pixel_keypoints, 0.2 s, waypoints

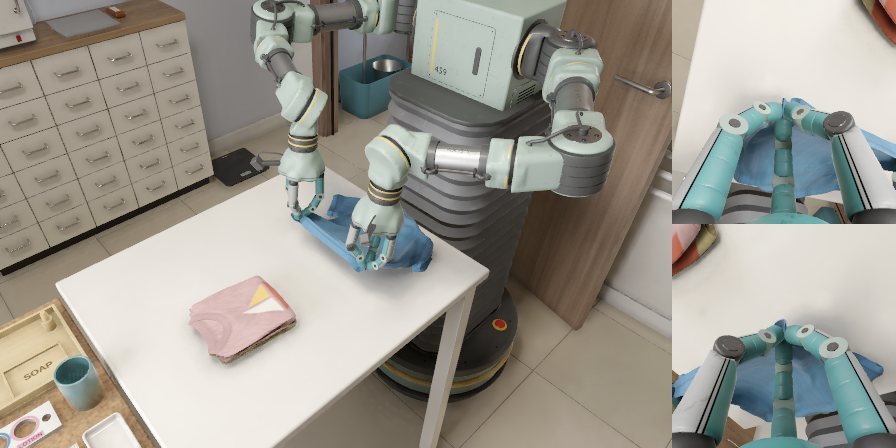R -77 -28 1111, -7 84 54, 35 -48 80, 2, tips 0 -9 147, 7 5 148, -8 5 147. L 62 70 995, -14 79 60, -98 -1 -22, 2, tips 0 8 147, 7 -6 148, -8 -6 147. Base. Camera 1642, 0 -76 -65

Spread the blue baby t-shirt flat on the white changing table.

R466395497457480483469463508t500527481i466480469m532481472 L543469495517546490543547497t500473481i468520470m530519474 B500500500
